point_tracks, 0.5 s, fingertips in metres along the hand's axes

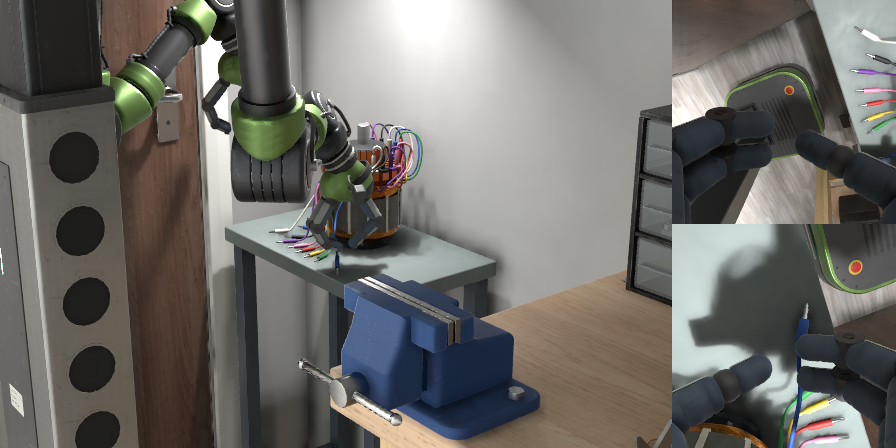R 14 42 1879, -3 96 27, -94 6 -34, 15, tips 0 -16 130, 12 16 131, -12 15 131. L -175 -155 1926, -18 94 28, 97 13 18, 13, tips 0 16 130, 12 -14 131, -12 -14 131. Base. Camera 672, -1 -95 -32
0: (345.6, 178.1, 1.848)
1: (352.9, 247.0, 1.885)
2: (333.6, 248.5, 1.874)
3 thumb: (0.000, -0.016, 0.130)
4 index: (0.012, 0.016, 0.131)
5 middle: (-0.012, 0.015, 0.131)
10: (244.2, 64.0, 1.893)
11: (242.8, 134.0, 1.929)
12: (223.6, 131.1, 1.923)
13 thumb: (0.000, 0.016, 0.130)
14 index: (0.012, -0.014, 0.131)
15 middle: (-0.012, -0.014, 0.131)
base: (0.000, 0.000, 0.000)

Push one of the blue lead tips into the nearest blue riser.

0: (348.0, 176.9, 1.841)
1: (353.2, 246.2, 1.879)
2: (332.7, 244.7, 1.879)
10: (244.6, 64.1, 1.894)
11: (243.1, 134.1, 1.930)
12: (223.9, 131.2, 1.924)
14 index: (0.012, -0.015, 0.131)
15 middle: (-0.012, -0.015, 0.131)
